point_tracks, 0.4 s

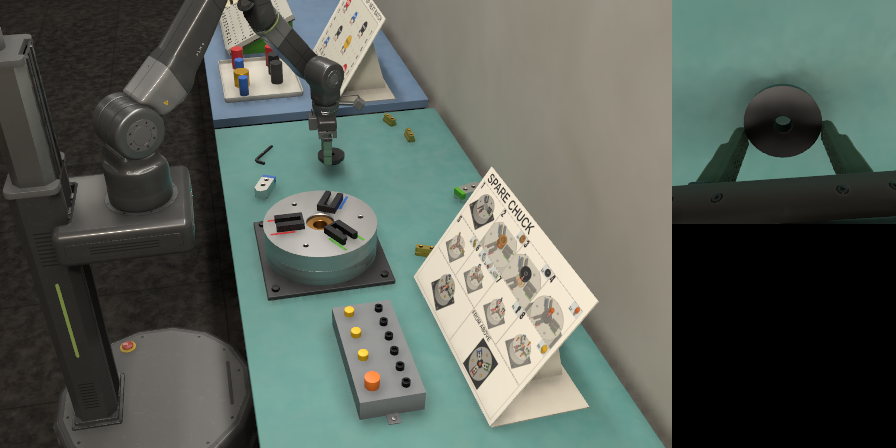R -25 -190 1968, 1 81 59, 10 58 -81, 71. Base. Camera 1051, 0 -81 -59
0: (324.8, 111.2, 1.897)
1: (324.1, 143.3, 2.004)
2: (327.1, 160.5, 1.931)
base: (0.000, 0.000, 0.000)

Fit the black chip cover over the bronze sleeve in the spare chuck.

0: (322.1, 114.5, 1.783)
1: (320.9, 149.5, 1.885)
2: (324.5, 165.7, 1.820)
